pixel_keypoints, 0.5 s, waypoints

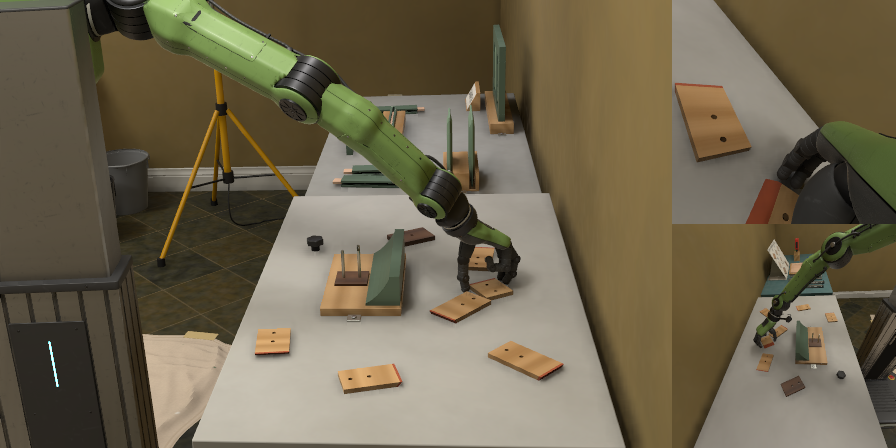R 275 104 1748, 6 93 37, 92 -20 35, 65, tips 15 6 124, 24 87 125, 6 86 125, -10 40 66. Base. Camera 771, -5 -93 -37

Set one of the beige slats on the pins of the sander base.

R647494501632590503660579498t500508500i500490499m500491500r500500500 B500500500
